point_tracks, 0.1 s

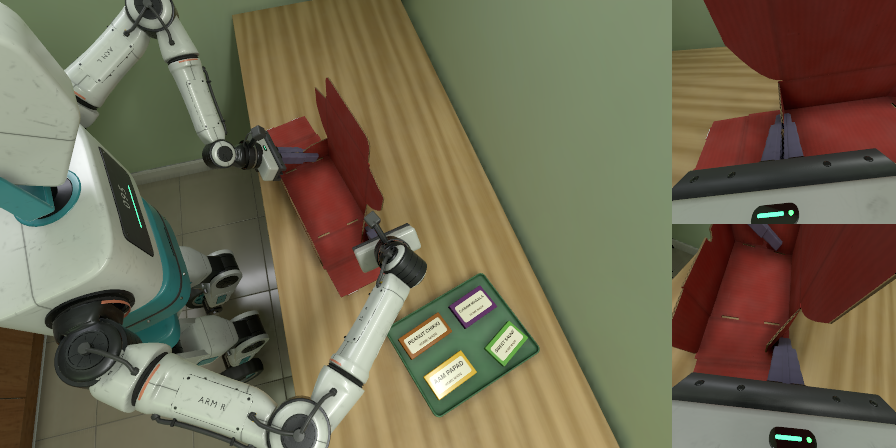R 85 18 869, -13 -22 97, 91 -41 3, 0. L -65 -186 967, 77 -11 63, 44 81 -39, 2. Base. Camera 1685, -3 -42 -91
0: (382.5, 243.8, 0.753)
1: (366.1, 231.8, 0.869)
2: (373.6, 228.5, 0.869)
10: (272.1, 154.4, 0.891)
11: (312.7, 157.8, 0.962)
12: (309.3, 151.7, 0.971)
base: (0.000, 0.000, 0.000)

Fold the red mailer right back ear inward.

0: (361.9, 243.3, 0.759)
1: (353.3, 229.6, 0.875)
2: (360.6, 225.9, 0.873)
10: (272.5, 154.5, 0.891)
11: (312.6, 156.9, 0.963)
12: (309.5, 151.6, 0.971)
